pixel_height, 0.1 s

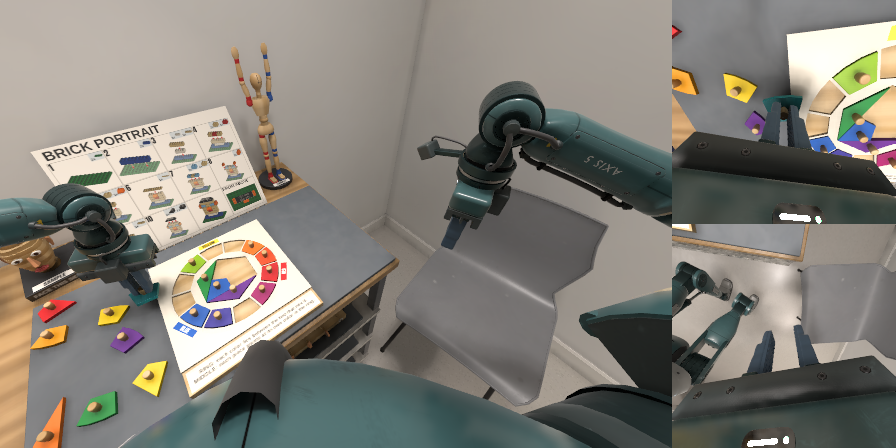R 205 328 302, 0 100 0, 51 1 86, 28. L -402 460 276, -6 100 -6, 94 7 33, 11. Base. Camera 533, 0 71 71, 100 0 0

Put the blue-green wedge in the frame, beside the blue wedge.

R451234205 L149288074502450506489
